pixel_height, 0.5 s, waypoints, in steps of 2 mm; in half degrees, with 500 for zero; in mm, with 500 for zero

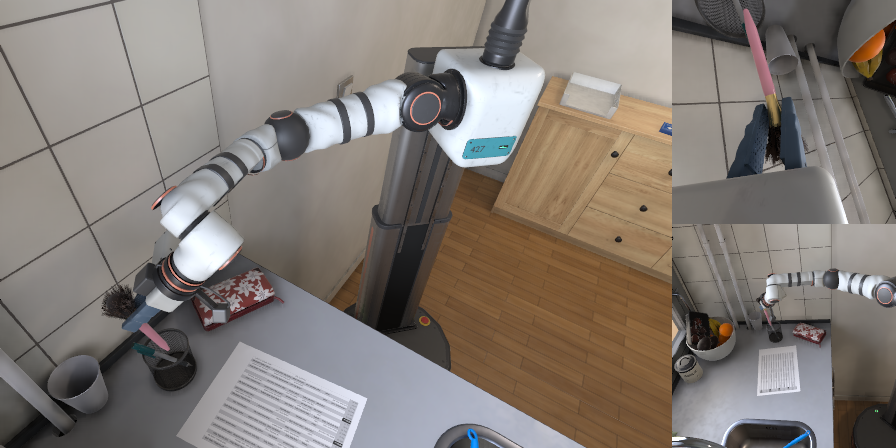R -277 561 345, -66 73 -16, 21 -3 -98, 21. Camera 1700, 5 69 72, 100 -7 0

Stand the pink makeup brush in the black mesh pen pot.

R130323566500500503480
